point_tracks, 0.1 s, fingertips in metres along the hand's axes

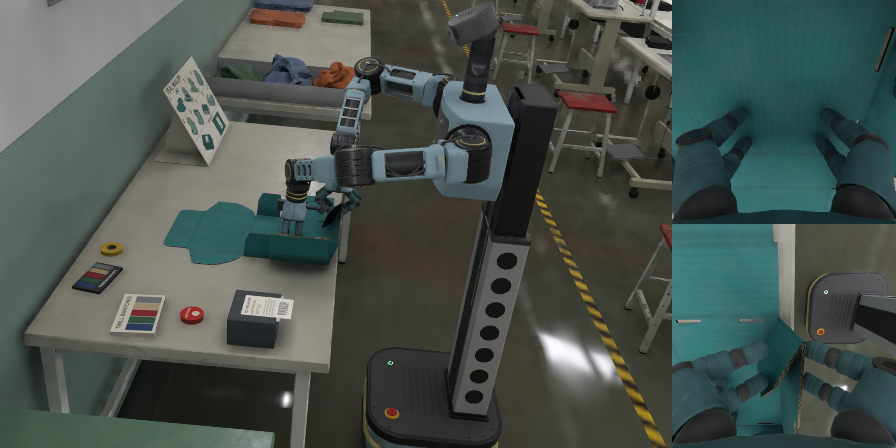R 2 -35 2079, -9 87 48, 99 10 -1, 28, tips 19 -21 109, 19 23 110, -19 23 110, -19 -23 110. L -130 45 1986, -13 87 48, -5 48 -88, 75, tips 18 46 131, 19 -46 131, -19 -46 131, -19 46 131. Base. Camera 1807, 8 -87 -48
0: (339.2, 175.7, 2.022)
1: (327.7, 210.8, 2.080)
2: (343.4, 212.4, 2.079)
3 thumb: (0.019, -0.021, 0.109)
4 index: (0.019, 0.023, 0.110)
5 middle: (-0.019, 0.023, 0.110)
6 ring: (-0.019, -0.023, 0.110)
10: (294.5, 201.9, 1.928)
11: (288.3, 246.7, 1.944)
12: (291.8, 230.3, 2.028)
13 thumb: (0.018, 0.046, 0.131)
14 index: (0.019, -0.046, 0.131)
15 middle: (-0.019, -0.046, 0.131)
16 ring: (-0.019, 0.046, 0.131)
base: (0.000, 0.000, 0.000)

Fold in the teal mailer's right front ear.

0: (338.1, 161.3, 2.017)
1: (326.5, 197.0, 2.074)
2: (342.9, 199.5, 2.069)
3 thumb: (0.019, -0.022, 0.110)
4 index: (0.019, 0.023, 0.109)
5 middle: (-0.019, 0.025, 0.110)
6 ring: (-0.019, -0.029, 0.110)
10: (295.0, 206.9, 1.935)
11: (287.8, 252.3, 1.947)
12: (291.8, 234.2, 2.039)
13 thumb: (0.018, 0.046, 0.132)
14 index: (0.019, -0.054, 0.132)
